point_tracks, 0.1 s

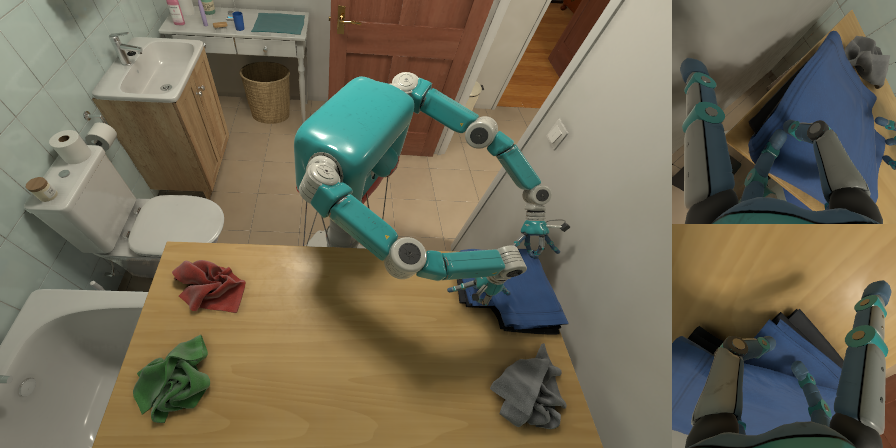R 461 224 1058, -4 57 82, 4 -82 57, 30, tips 0 -21 123, 93 0 111, 0 22 123, -95 0 110. L 703 111 1157, 3 99 13, 10 13 -99, 0, tips 0 8 123, 92 0 112, 0 -5 121, -96 0 108. Base. Camera 1881, 4 -57 -82
0: (492.8, 275.8, 0.959)
1: (478.1, 299.1, 1.044)
2: (474.9, 284.7, 1.072)
3: (0.000, -0.021, 0.123)
4: (0.093, 0.000, 0.111)
5: (0.000, 0.022, 0.123)
6: (-0.095, 0.000, 0.110)
10: (534.2, 220.6, 1.141)
11: (534.5, 254.7, 1.147)
12: (530.5, 253.5, 1.167)
13: (0.000, 0.008, 0.123)
14: (0.092, 0.000, 0.112)
15: (0.000, -0.005, 0.121)
16: (-0.096, 0.000, 0.108)
base: (0.000, 0.000, 0.000)

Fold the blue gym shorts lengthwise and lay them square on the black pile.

0: (492.7, 275.9, 0.959)
1: (478.0, 299.1, 1.044)
2: (474.8, 284.9, 1.072)
3: (0.000, -0.022, 0.123)
4: (0.097, 0.000, 0.108)
5: (0.000, 0.021, 0.123)
6: (-0.097, 0.000, 0.108)
10: (534.1, 220.8, 1.142)
11: (534.7, 255.0, 1.146)
12: (530.0, 253.5, 1.169)
13: (0.000, 0.009, 0.123)
14: (0.096, 0.000, 0.108)
15: (0.000, -0.010, 0.123)
